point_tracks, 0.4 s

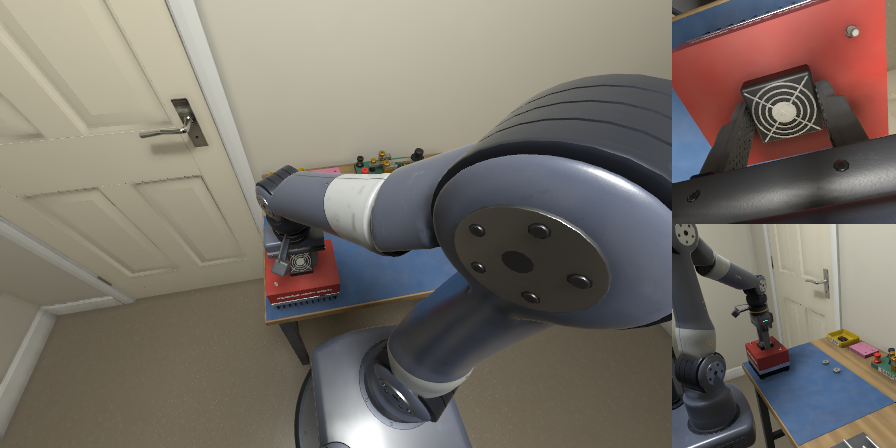R -80 86 585, 0 60 80, -98 15 -10, 52. Base. Camera 624, 0 -60 -80
0: (292.2, 230.6, 0.489)
1: (315.3, 258.7, 0.589)
2: (283.3, 263.9, 0.581)
base: (0.000, 0.000, 0.000)

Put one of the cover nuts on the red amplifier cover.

0: (291.6, 228.8, 0.485)
1: (318.2, 256.9, 0.585)
2: (279.6, 263.3, 0.576)
